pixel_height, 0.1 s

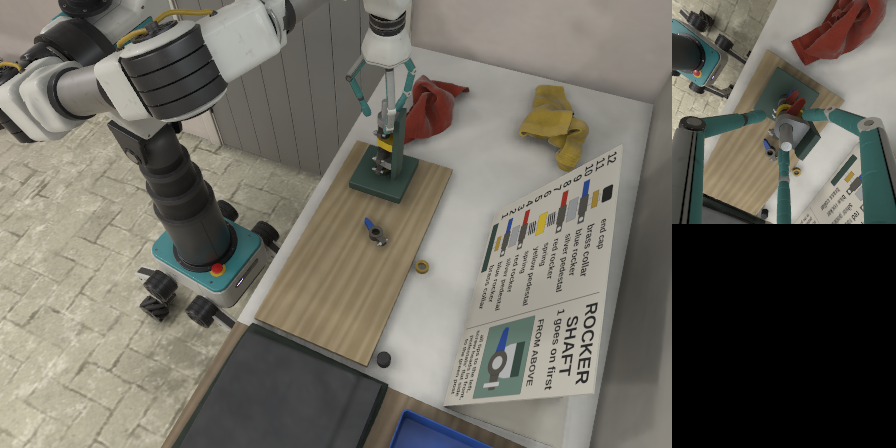R 56 737 748, 0 100 0, 92 0 -39, 54, tips 0 -33 199, 29 17 199, -29 17 200. Camera 937, -4 83 56, 100 5 0

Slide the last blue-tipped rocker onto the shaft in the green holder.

R382112206500500500499t500500500i500501500m500500500
